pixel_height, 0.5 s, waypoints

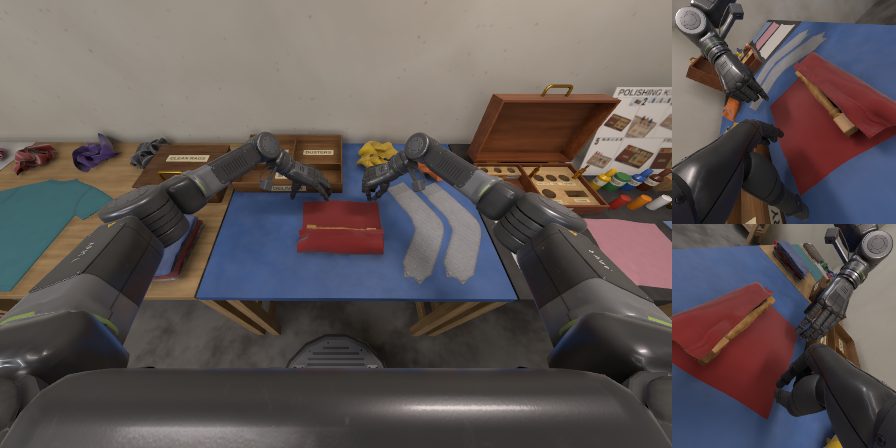R 121 561 502, 0 99 11, -100 0 1, 0, tips 15 39 124, 17 54 126, 6 43 70, -10 41 61, -21 40 55. L -88 561 504, 0 99 11, -100 0 1, 96, tips 15 12 123, 21 -105 124, 4 -106 125, -12 -107 122, -28 -104 102. Base. Head 0 54. Camera 623, 0 82 57, 100 0 0

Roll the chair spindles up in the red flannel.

R371196062500500500596t500449499i504552497m497562555r497564561l493561549 L309196063t500500500i500500500m500500500r500500500l500500500 B500500500
